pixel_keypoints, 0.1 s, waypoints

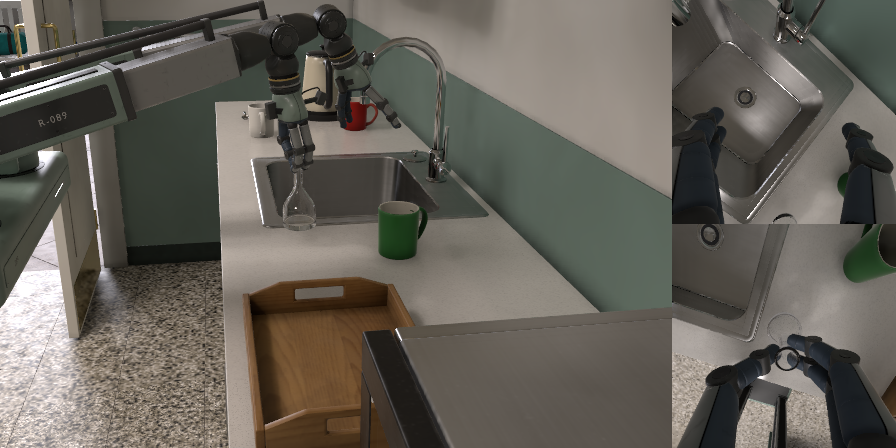R -79 -122 1467, 11 90 43, 52 31 -79, 6, tips 0 -12 145, 12 12 147, -12 11 146. L 75 -231 1654, 36 76 53, 72 13 -68, 126, tips 0 75 145, 12 -73 147, -12 -74 147. Camera 582, 1 -93 -36

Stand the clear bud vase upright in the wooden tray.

R451304488458391487463394490t500509496i500492496m500493497 L513276500557347501509343500t500500500i500500500m500500500
